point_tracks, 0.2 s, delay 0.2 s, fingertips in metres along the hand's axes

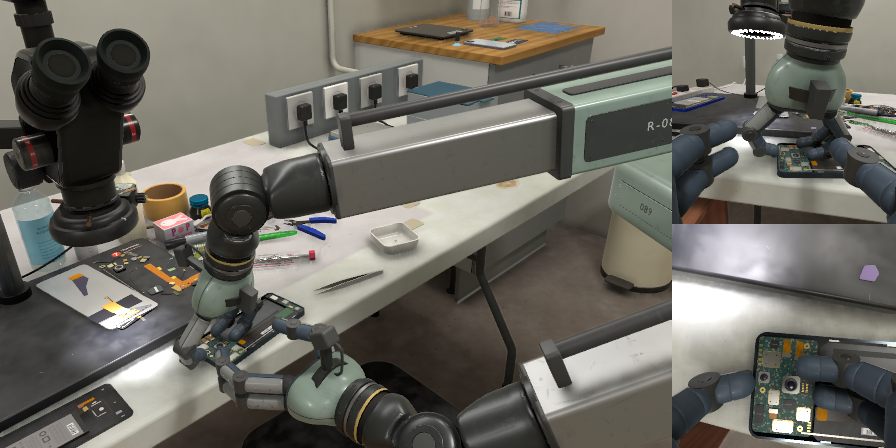R -165 167 785, -23 79 57, 52 -39 76, 32, tips 0 -29 130, 12 16 127, -12 27 128. L -94 140 677, -75 -28 59, 66 -37 66, 69, tips 0 44 144, 12 -43 145, -12 -43 145. Camera 509, -3 -89 -46
0: (224.0, 281.2, 0.717)
1: (199.3, 357.6, 0.765)
2: (225.7, 336.0, 0.805)
3 thumb: (0.000, -0.029, 0.130)
4 index: (0.012, 0.016, 0.127)
5 middle: (-0.012, 0.027, 0.128)
10: (331.5, 390.5, 0.605)
11: (281.6, 325.1, 0.706)
12: (224.2, 363.7, 0.647)
13 thumb: (0.000, 0.044, 0.144)
14 index: (0.012, -0.043, 0.145)
15 middle: (-0.012, -0.043, 0.145)

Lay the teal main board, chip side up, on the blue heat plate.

0: (221.8, 277.8, 0.718)
1: (194.8, 360.0, 0.758)
2: (229.9, 331.8, 0.811)
3 thumb: (0.000, -0.035, 0.130)
4 index: (0.012, 0.029, 0.129)
5 middle: (-0.012, 0.038, 0.137)
10: (331.2, 390.5, 0.605)
11: (281.5, 325.1, 0.706)
12: (223.9, 363.9, 0.647)
